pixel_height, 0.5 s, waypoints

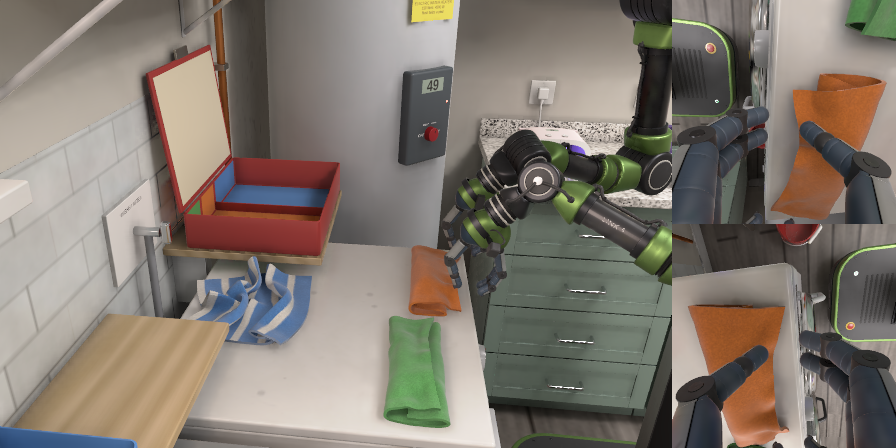R 286 577 1136, -13 99 2, 98 13 -13, 29, tips 0 -23 145, 12 22 147, -12 22 147. L 264 577 976, -14 99 2, -98 -14 12, 29, tips 0 24 146, 12 -22 147, -12 -22 147. Base. Camera 628, 0 42 91, 100 -1 0

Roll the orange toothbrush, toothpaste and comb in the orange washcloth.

R468238066499500489512t500494500i500506500m500506500 L474276066499500489511t500506500i500494500m500494500 B500500500
